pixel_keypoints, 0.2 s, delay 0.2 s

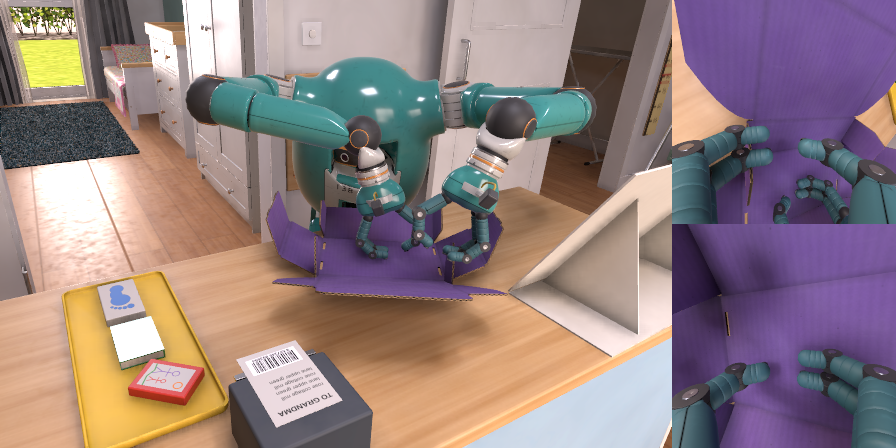R 115 57 966, 30 92 27, -95 26 16, 26, tips 0 -22 129, 12 21 131, -12 20 131. L 163 47 818, -45 87 20, -89 -43 -13, 25, tips 0 22 129, 12 -22 131, -12 -18 129. Base. Camera 1269, 3 -91 -42

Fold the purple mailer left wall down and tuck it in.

R540471510571550508546561509t500500500i500500501m500511508 L627434569583519552608537553t500500500i500499500m500495503
